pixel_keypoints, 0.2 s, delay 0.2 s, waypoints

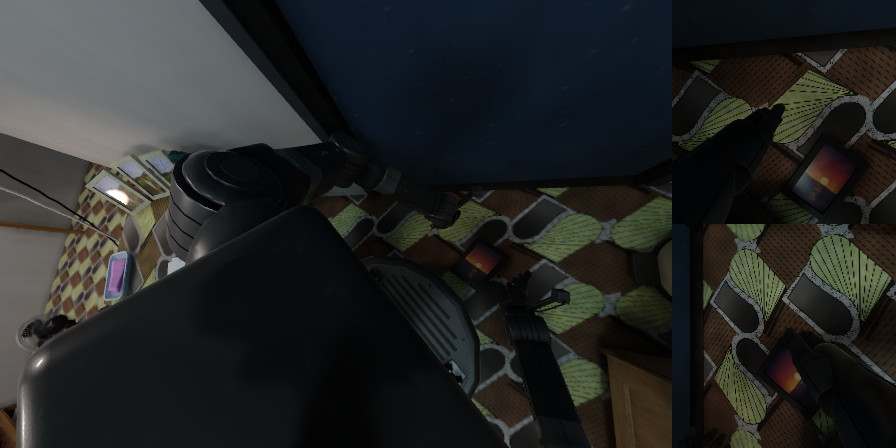R 486 133 686, -19 -63 76, 87 25 42, 29, tips 55 104 74, 27 143 97, 4 153 102, -17 145 97, -40 123 85. L 422 38 757, 65 69 33, -2 45 -89, 30, tips 56 -104 74, 26 -144 97, 4 -154 102, -17 -142 102, -40 -123 85. Base. Head 55 60. Camera 1002, -40 -19 -90

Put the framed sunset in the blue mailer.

R689615501652561500661565500t501500500i500500500m500500500r500500500l500500499 L606478501625520507620511495t500500500i500501501m501500500r500497496l500500500 B493485518
